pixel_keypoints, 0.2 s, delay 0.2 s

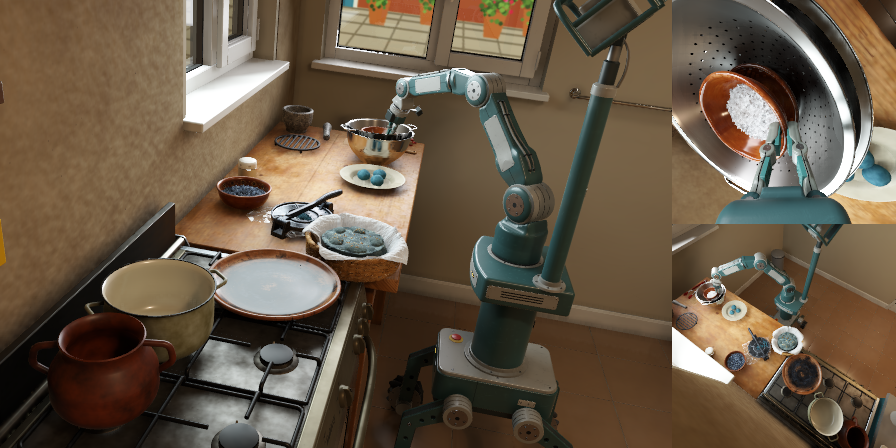R 196 -327 2341, -27 72 64, 49 67 -55, 5. Base. Camera 802, 10 -90 -43

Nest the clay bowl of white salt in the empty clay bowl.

R562334504550373503552377505 B500500500
